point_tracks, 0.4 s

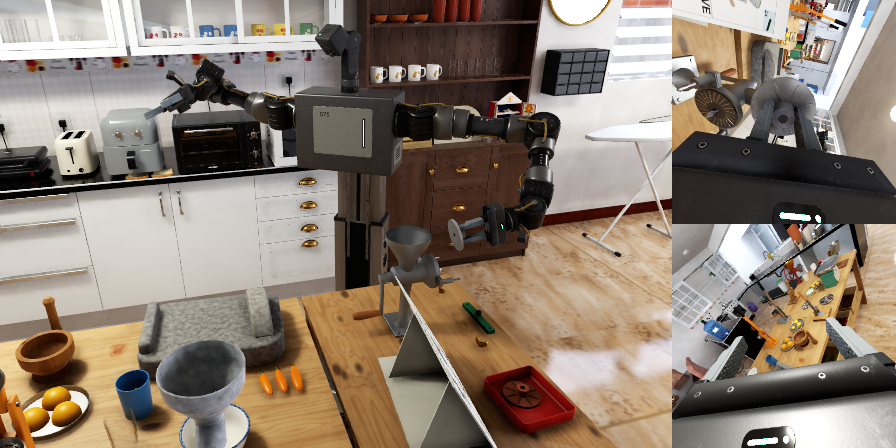R -580 -369 1612, -54 53 -65, -70 15 70, 110. L 355 27 1401, -96 28 -7, -23 -90 -38, 29. Base. Camera 926, -1 -91 -41
0: (182.8, 95.4, 1.690)
1: (164.5, 102.4, 1.566)
2: (146.5, 114.9, 1.657)
10: (501.5, 220.8, 1.410)
11: (460.3, 224.9, 1.392)
12: (462.7, 240.4, 1.411)
base: (0.000, 0.000, 0.000)

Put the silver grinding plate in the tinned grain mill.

0: (182.6, 95.5, 1.690)
1: (164.3, 102.6, 1.566)
2: (146.3, 115.0, 1.657)
10: (496.2, 246.5, 1.497)
11: (459.1, 251.2, 1.473)
12: (459.1, 257.3, 1.481)
